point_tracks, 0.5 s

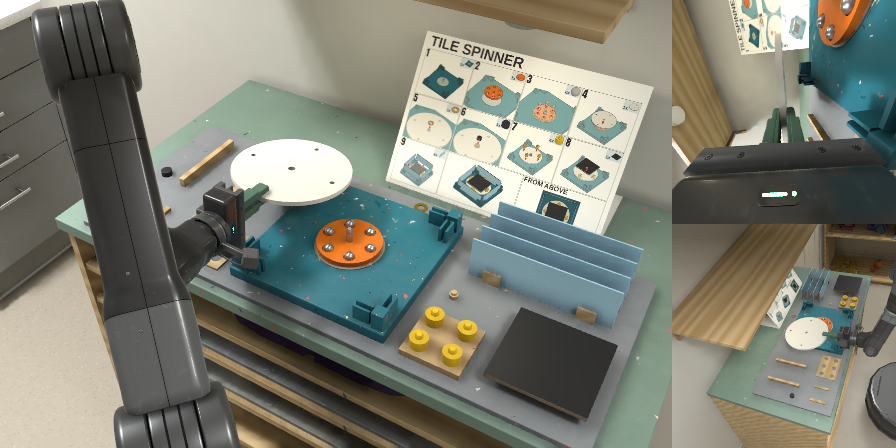R -127 -50 1230, 52 -48 71, -4 82 58, 8. Base. Camera 888, -1 -76 -65
0: (214.4, 227.4, 1.144)
1: (259.3, 186.2, 1.222)
2: (259.6, 200.2, 1.238)
base: (0.000, 0.000, 0.000)

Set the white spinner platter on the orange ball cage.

0: (263.3, 268.4, 1.083)
1: (307.7, 224.0, 1.162)
2: (307.5, 234.1, 1.173)
